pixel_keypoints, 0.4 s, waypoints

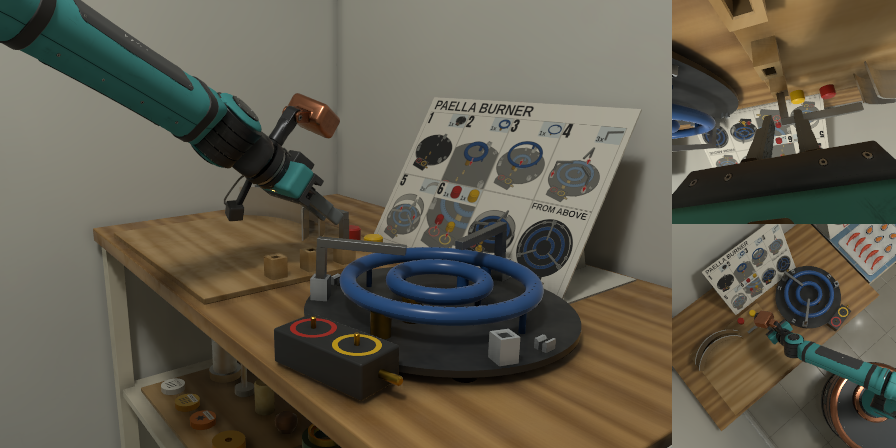R -14 -16 1007, 64 51 57, -57 -18 80, 28. Camera 327, 0 -97 -25

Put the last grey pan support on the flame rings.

R457450525515513524499505523
